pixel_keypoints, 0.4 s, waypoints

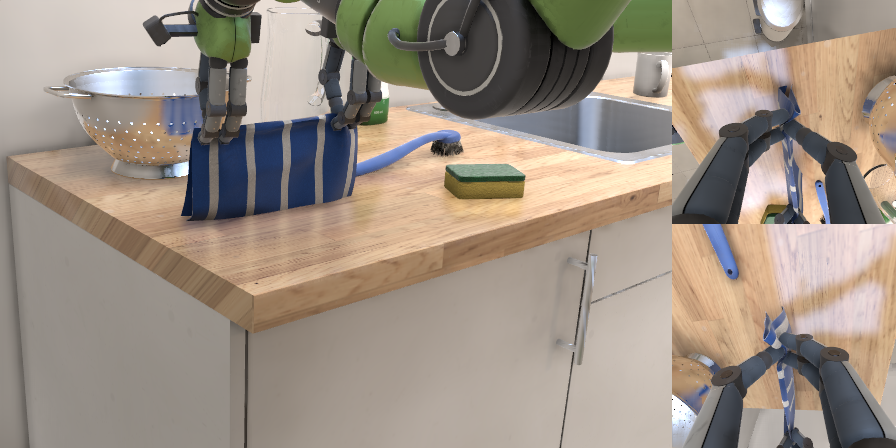R 10 -134 1090, -12 89 43, 57 42 -71, 0, tips 0 -7 145, 12 4 147, -12 4 147. L -137 -106 991, -13 89 43, -41 -44 80, 0, tips 0 8 145, 12 -3 147, -12 -4 147. Camera 332, 4 -95 -32

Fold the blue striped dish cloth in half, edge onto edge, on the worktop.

R557287462523406481532420483t500529482i500477487m500478487 L422304458397433479402450481t500470481i500523486m500524486
